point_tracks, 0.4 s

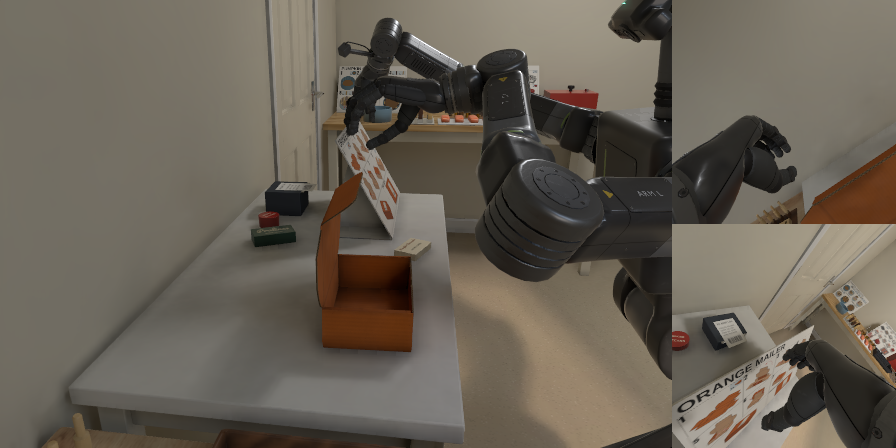R 78 -297 1426, 1 94 35, -30 -33 90, 88, tips 15 -5 124, 21 98 126, 4 98 126, -12 99 122, -27 98 105. L 45 -143 841, -61 69 39, 76 65 5, 21, tips 15 -28 124, 21 -65 125, 4 -65 125, -13 -66 122, -27 -67 109. Base. Camera 1330, -1 -94 -35
0: (364.2, 66.6, 1.385)
1: (371.2, 115.8, 1.378)
2: (357.1, 110.2, 1.475)
3: (0.015, -0.005, 0.124)
4: (0.021, 0.098, 0.126)
5: (0.004, 0.098, 0.126)
6: (-0.012, 0.099, 0.122)
7: (-0.027, 0.098, 0.105)
10: (413.7, 72.9, 0.794)
11: (373.1, 141.8, 0.842)
12: (353.4, 124.8, 0.840)
13: (0.015, -0.028, 0.124)
14: (0.021, -0.065, 0.125)
15: (0.004, -0.065, 0.125)
16: (-0.013, -0.066, 0.122)
17: (-0.027, -0.067, 0.109)
base: (0.000, 0.000, 0.000)

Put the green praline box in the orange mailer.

0: (363.2, 67.2, 1.388)
1: (370.2, 116.3, 1.380)
2: (356.2, 110.7, 1.477)
6: (-0.013, 0.098, 0.122)
7: (-0.027, 0.099, 0.106)
10: (411.8, 73.2, 0.796)
11: (371.7, 142.0, 0.844)
12: (351.7, 124.9, 0.842)
15: (0.004, -0.066, 0.125)
16: (-0.012, -0.066, 0.121)
base: (0.087, -0.057, -0.004)
